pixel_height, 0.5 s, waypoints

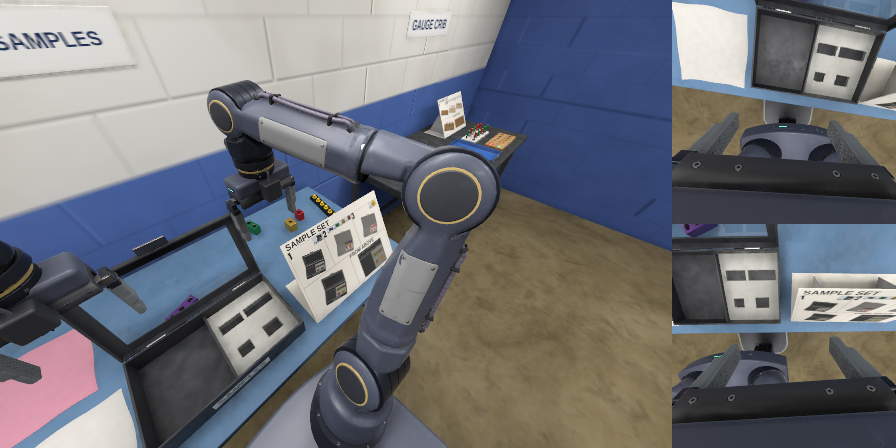R -143 328 364, 0 100 0, 66 0 75, 110. L -349 332 123, 0 100 0, 66 0 75, 110. Base. Head -49 43. Camera 756, 0 68 73, 100 0 0

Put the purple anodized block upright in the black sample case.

R270219429500500500500 L088335426500500500500 B531505454
